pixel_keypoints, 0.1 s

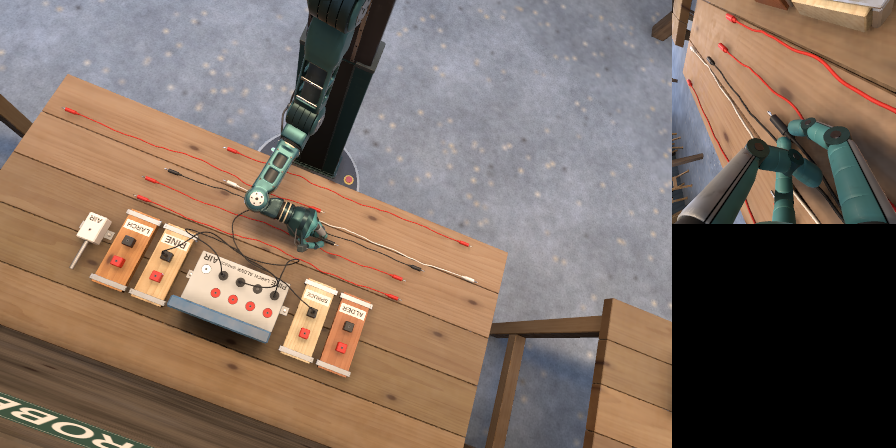R -36 46 1219, 53 45 72, -78 -8 62, 23, tips 0 30 107, 13 7 152, -13 7 152. Base. Camera 1194, 16 -27 -95

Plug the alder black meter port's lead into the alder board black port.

R464495503493523501481520505t500500499i504502503m496502503
